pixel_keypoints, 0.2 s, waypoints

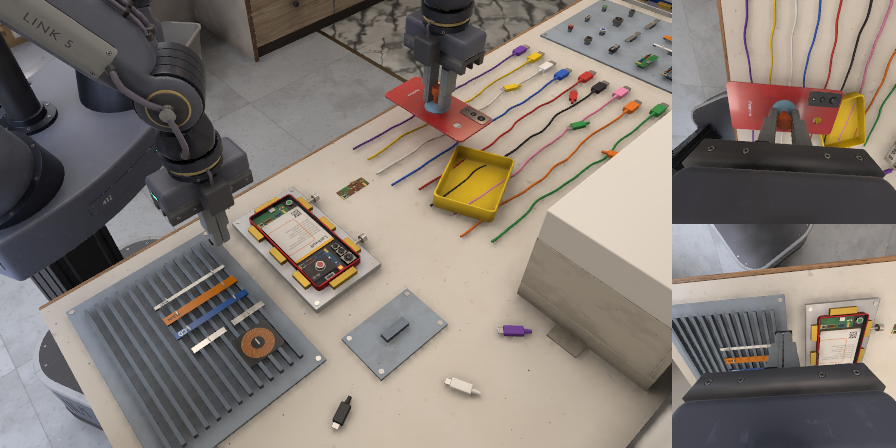R -154 12 701, 5 67 74, 77 -50 40, 0. L 155 -195 824, 5 66 75, 64 55 -53, 18. Camera 1372, -5 -66 -75

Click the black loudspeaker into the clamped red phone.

R406372553416479547428469547 L608201500605315506595306494
